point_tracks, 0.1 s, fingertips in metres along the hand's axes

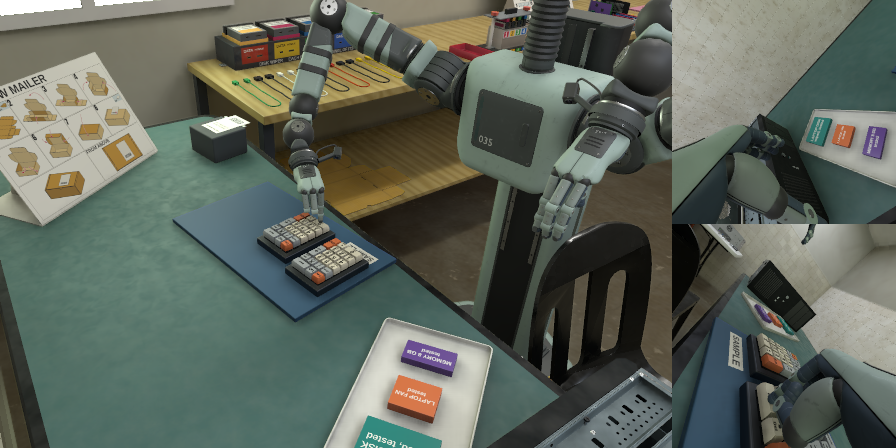R -36 -12 1176, 13 96 24, 15 22 -97, 0, tips 18 37 68, 15 38 104, 5 37 62, -9 33 56. L 296 -14 720, -2 84 54, 74 -35 57, 81, tips 13 10 103, 18 -89 104, 3 -89 105, -11 -90 102. Base. Camera 686, 2 -84 -55
0: (310.8, 162.1, 1.148)
1: (317.9, 216.5, 1.186)
2: (319.0, 218.4, 1.167)
3 thumb: (0.018, 0.037, 0.068)
4 index: (0.015, 0.038, 0.104)
5 middle: (0.005, 0.037, 0.062)
6 ring: (-0.009, 0.033, 0.056)
10: (584.6, 126.9, 0.654)
11: (579.2, 199.6, 0.748)
12: (540.1, 225.9, 0.691)
13 thumb: (0.013, 0.010, 0.103)
14 index: (0.018, -0.089, 0.104)
15 middle: (0.003, -0.089, 0.105)
16 ring: (-0.011, -0.090, 0.102)
base: (0.000, 0.000, 0.000)

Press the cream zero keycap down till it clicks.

0: (308.4, 161.9, 1.144)
1: (315.9, 215.9, 1.185)
2: (316.9, 218.1, 1.166)
3 thumb: (0.018, 0.037, 0.067)
4 index: (0.014, 0.042, 0.105)
10: (581.5, 128.3, 0.653)
11: (576.7, 200.7, 0.747)
12: (537.3, 227.3, 0.690)
base: (0.000, 0.000, 0.001)
